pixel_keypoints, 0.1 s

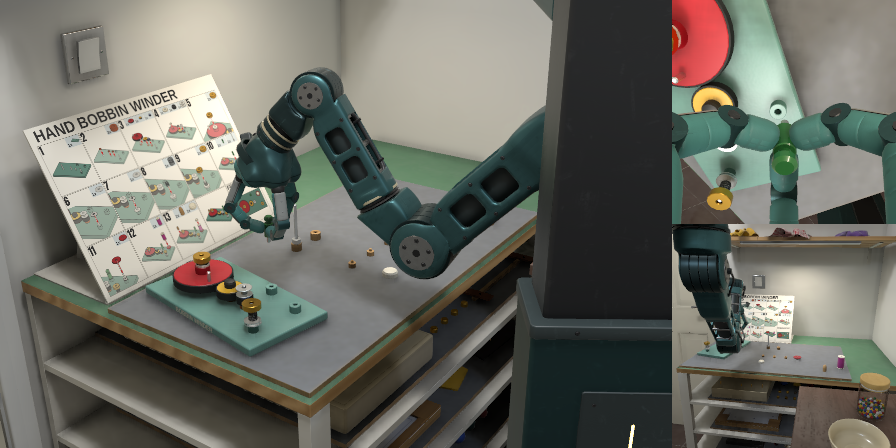R -105 15 1328, -3 89 45, 100 7 -7, 9, tips 0 -12 135, 11 7 136, -11 7 136. Base. Camera 664, -2 -91 -40

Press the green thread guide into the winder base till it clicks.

R432444496425550495438551496t500503498i495497497m504497496
